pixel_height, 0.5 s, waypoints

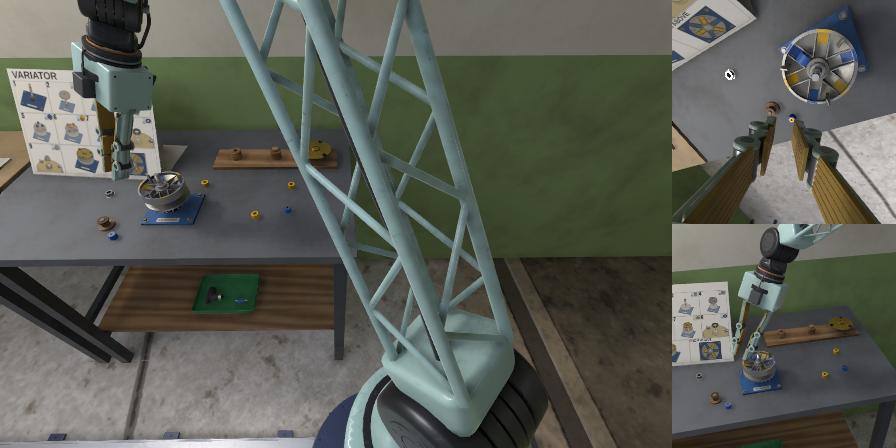R -507 426 574, -39 91 -16, 78 23 -59, 25. Base. Camera 607, 0 74 68, 100 0 0

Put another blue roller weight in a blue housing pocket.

R084203134550469458500 B500500500
